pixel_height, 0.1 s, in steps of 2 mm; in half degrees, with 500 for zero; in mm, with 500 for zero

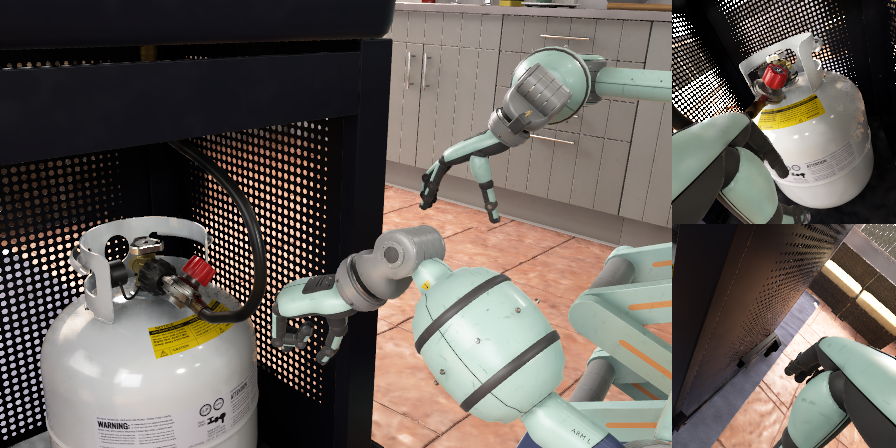R 206 312 1000, 0 100 0, -83 0 55, 96, tips 15 -12 123, 21 106 124, 4 106 125, -13 107 122. L -29 417 729, -10 97 24, 95 16 -26, 19, tips 15 -22 124, 16 -69 125, 6 -44 74, -10 -40 66. Camera 922, 1 32 95, 100 -3 0

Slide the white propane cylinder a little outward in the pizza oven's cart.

R458208305500500500500 L297329254509492500501t500499500i500498500m500501501r500500500
